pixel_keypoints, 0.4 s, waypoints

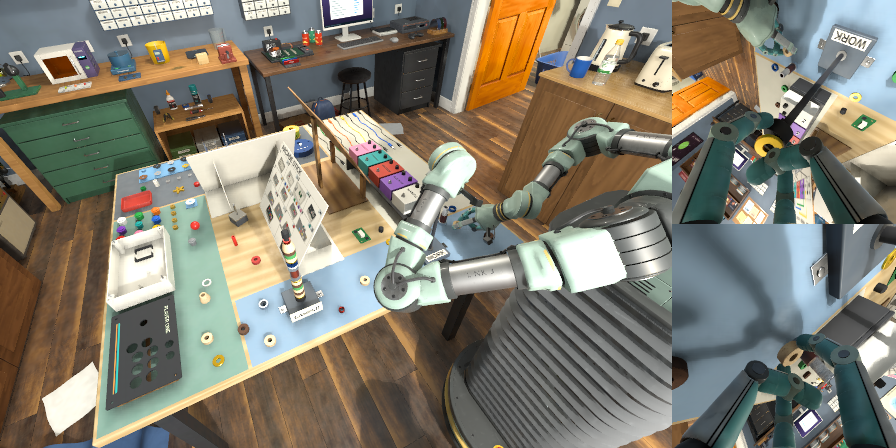R 451 5 1134, -46 26 85, -62 -78 -9, 36, tips 0 29 102, 24 11 149, -19 11 148. L 306 -99 891, 26 10 96, -22 97 -4, 35, tips 0 -28 102, 21 -10 148, -23 -11 148. Base. Camera 857, -5 -71 -70

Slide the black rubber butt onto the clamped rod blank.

R652487500627508499620494500t500500500i492499498m508498497 L605462557601482551603463550t500500500i494501498m507501498 B500500500
